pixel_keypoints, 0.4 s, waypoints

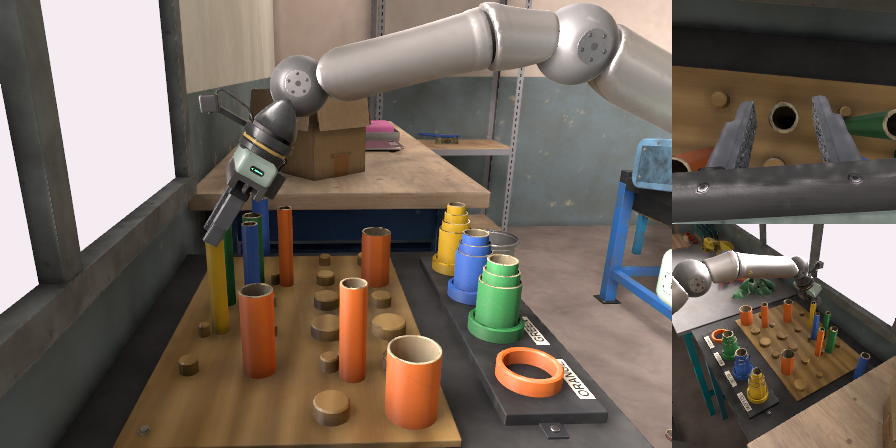R -166 8 677, -53 83 14, -22 -29 93, 43. Base. Camera 363, 0 -95 -30

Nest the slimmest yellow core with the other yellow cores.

R424407505 B500500500
